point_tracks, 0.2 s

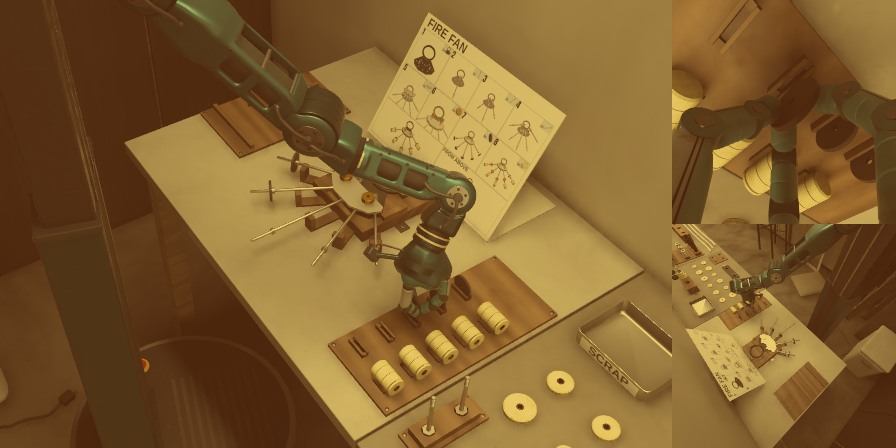R 150 148 1629, -1 70 72, 65 -54 54, 15, tips 0 -11 153, 24 14 152, -7 4 152. Base. Camera 1324, 1 -70 -71
0: (422.7, 260.2, 1.543)
1: (411.7, 310.1, 1.620)
2: (423.2, 298.9, 1.638)
3: (0.000, -0.011, 0.153)
4: (0.024, 0.014, 0.152)
5: (-0.007, 0.004, 0.152)
base: (0.000, 0.000, 0.000)

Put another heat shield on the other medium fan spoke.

0: (423.3, 255.7, 1.535)
1: (414.5, 303.7, 1.615)
2: (421.3, 297.0, 1.626)
3: (0.000, 0.000, 0.148)
5: (-0.001, 0.000, 0.148)
